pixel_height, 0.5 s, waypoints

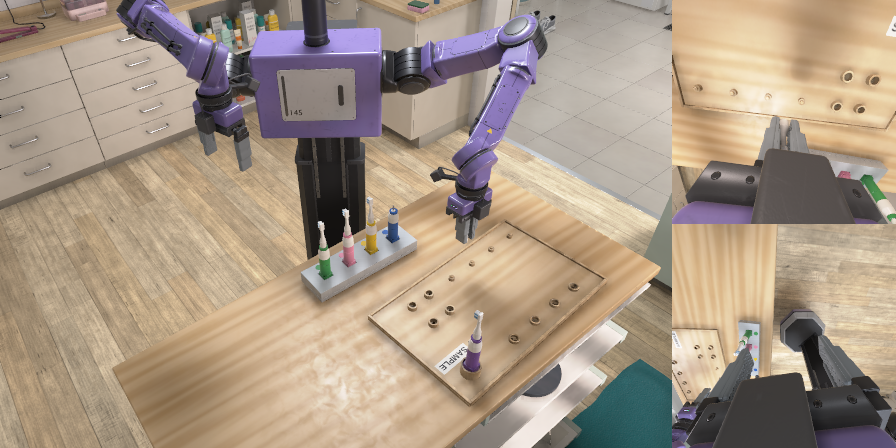R -260 638 972, 0 100 0, -79 0 61, 94. L 257 876 959, 1 100 -1, -80 0 -60, 14. Base. Camera 1004, -3 65 76, 100 5 0

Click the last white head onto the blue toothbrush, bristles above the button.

R226155366 L408202169501504501486 B500500500
